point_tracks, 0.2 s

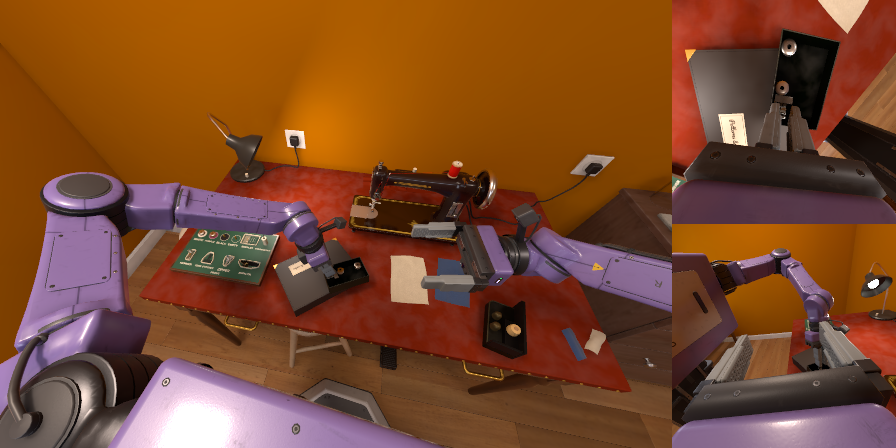R 155 54 423, -100 1 8, 4 -78 63, 94. L -21 127 684, 31 64 70, 29 64 -71, 14. Base. Camera 694, 0 -63 -78
0: (494.8, 253.6, 0.414)
1: (429.7, 284.0, 0.388)
2: (417.5, 228.0, 0.459)
10: (311.5, 243.3, 0.600)
11: (329.3, 272.5, 0.672)
12: (326.1, 263.1, 0.696)
base: (0.000, 0.000, 0.000)

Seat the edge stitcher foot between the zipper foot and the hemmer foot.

0: (494.8, 253.6, 0.414)
1: (429.7, 283.9, 0.388)
2: (417.6, 227.9, 0.459)
10: (312.5, 245.3, 0.605)
11: (330.1, 274.0, 0.677)
12: (326.8, 264.6, 0.701)
